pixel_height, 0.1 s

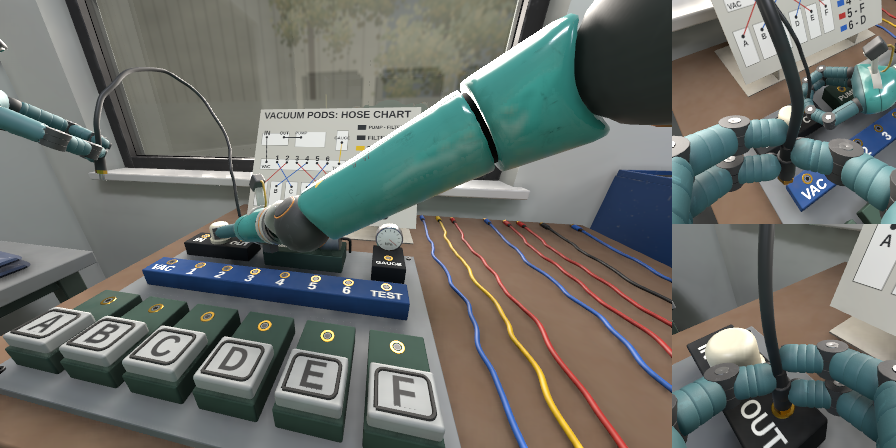R -194 183 423, -65 31 69, 73 4 68, 2, tips 0 -12 128, 12 4 130, -12 9 129. L -327 32 332, 59 55 59, 70 4 -72, 2, tips 0 12 130, 12 -5 132, -12 -9 131. Base. Head 0 23. Camera 252, 0 39 92, 100 0 0

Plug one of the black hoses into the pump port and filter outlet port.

R242229060499499499498t500513493i500489493m500490495 L106152220500500500498t500492496i500508495m500507497 B500500500
